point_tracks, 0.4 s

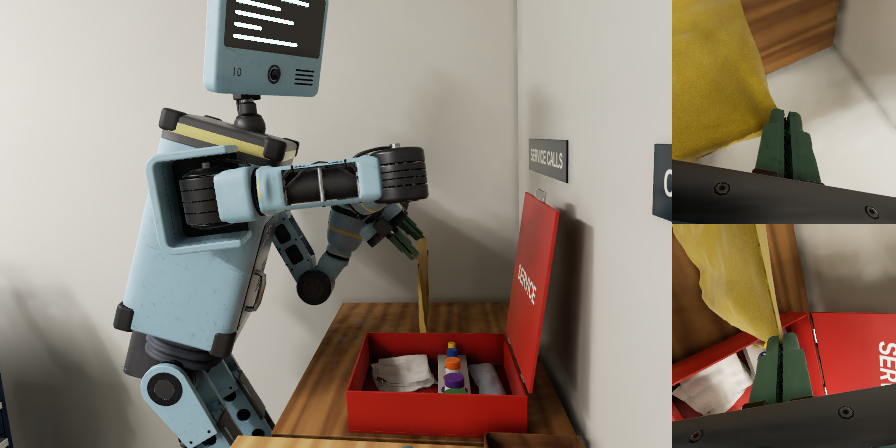R 177 67 1224, 69 72 5, 71 -66 -26, 2. L 221 28 1430, 72 67 17, 43 -63 65, 3. Base. Camera 1285, -6 -99 -16
0: (375.7, 214.7, 1.217)
1: (407.3, 254.9, 1.226)
2: (414.3, 248.9, 1.221)
10: (384.8, 203.5, 1.410)
11: (417.3, 230.6, 1.437)
12: (414.5, 235.9, 1.423)
base: (0.000, 0.000, 0.000)

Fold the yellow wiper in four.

0: (375.6, 214.6, 1.217)
1: (407.4, 254.7, 1.226)
2: (414.1, 248.9, 1.221)
10: (384.8, 203.5, 1.410)
11: (417.5, 230.2, 1.438)
12: (414.4, 236.2, 1.422)
